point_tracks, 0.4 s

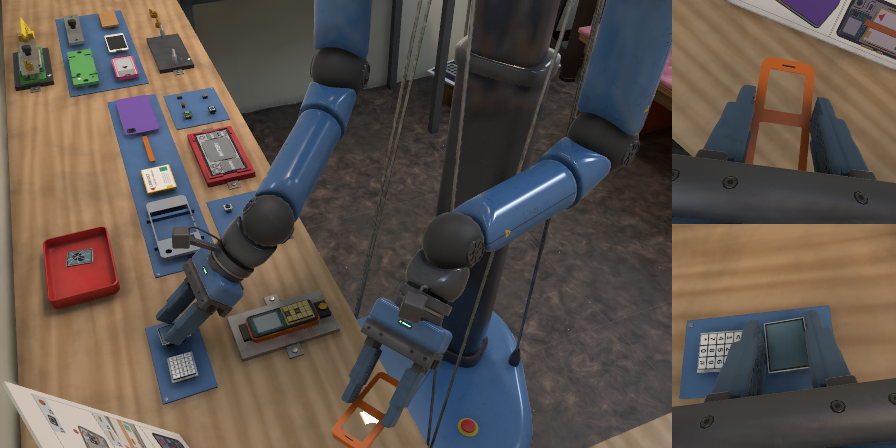R -250 154 976, -68 71 18, -44 -59 68, 35. L 44 221 787, -45 89 -4, -81 -39 43, 47. Base. Camera 796, 1 -76 -66
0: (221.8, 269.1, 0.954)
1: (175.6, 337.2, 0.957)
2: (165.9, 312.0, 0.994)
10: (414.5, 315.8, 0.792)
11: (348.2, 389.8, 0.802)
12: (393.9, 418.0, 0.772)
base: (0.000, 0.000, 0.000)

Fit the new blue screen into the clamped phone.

0: (257.2, 251.0, 0.939)
1: (209.1, 318.8, 0.944)
2: (199.3, 294.8, 0.980)
10: (414.7, 315.6, 0.792)
11: (351.6, 391.6, 0.799)
12: (390.7, 415.7, 0.774)
